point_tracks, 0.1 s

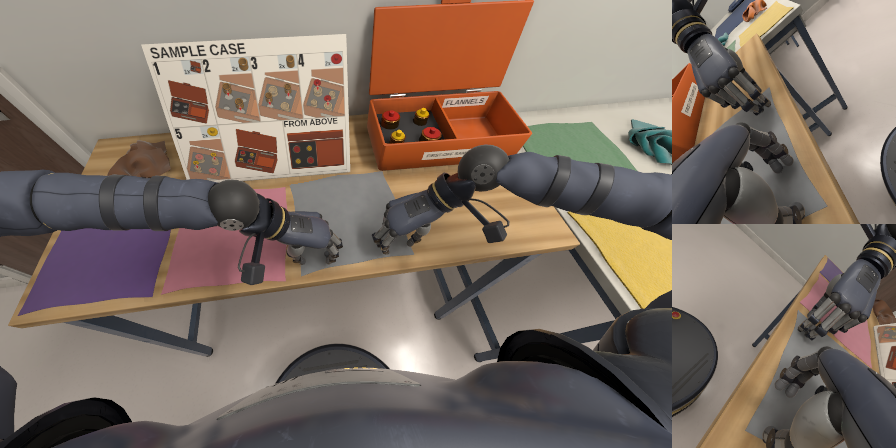R 135 44 566, 0 53 85, -98 16 -10, 40, tips 15 19 125, 24 74 126, 6 74 125, -10 40 66, -21 39 59. L -44 72 550, 0 53 85, -98 16 -10, 40, tips 14 -19 124, 24 -75 125, 6 -75 125, -10 -40 66, -21 -39 59. Base. Head -8 58. Camera 1375, 0 -53 -85
0: (411.2, 211.8, 0.465)
1: (410.9, 240.9, 0.569)
2: (384.2, 245.5, 0.564)
3: (0.015, 0.019, 0.125)
4: (0.024, 0.074, 0.126)
5: (0.006, 0.074, 0.125)
6: (-0.010, 0.040, 0.066)
7: (-0.021, 0.039, 0.059)
10: (309.3, 227.7, 0.448)
11: (299.8, 259.7, 0.547)
12: (328.2, 254.8, 0.553)
13: (0.014, -0.019, 0.124)
14: (0.024, -0.075, 0.125)
15: (0.006, -0.075, 0.125)
16: (-0.010, -0.040, 0.066)
17: (-0.021, -0.039, 0.059)
base: (0.000, 0.000, 0.000)
head: (-0.139, 1.013)

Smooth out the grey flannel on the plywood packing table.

0: (410.2, 214.0, 0.471)
1: (410.1, 242.4, 0.575)
2: (383.7, 247.0, 0.570)
4: (0.024, 0.074, 0.125)
10: (309.7, 229.8, 0.454)
11: (300.1, 261.0, 0.553)
12: (328.3, 256.1, 0.559)
13: (0.015, -0.019, 0.124)
